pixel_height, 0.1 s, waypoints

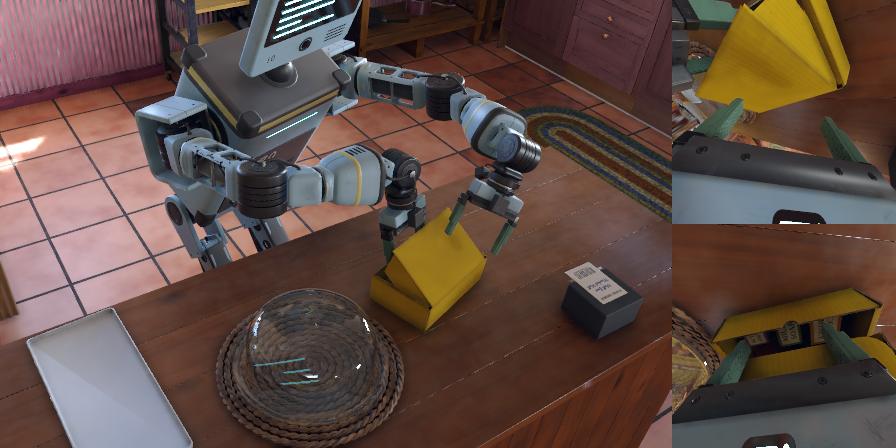R 205 1015 1179, 17 98 -12, 65 -2 76, 100. L 344 957 1153, -38 84 -38, 92 40 -4, 108. Base. Camera 1104, 3 63 78, 100 -5 0

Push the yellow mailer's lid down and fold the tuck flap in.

R405248088500500499499 L468246137499487509500 B500500500
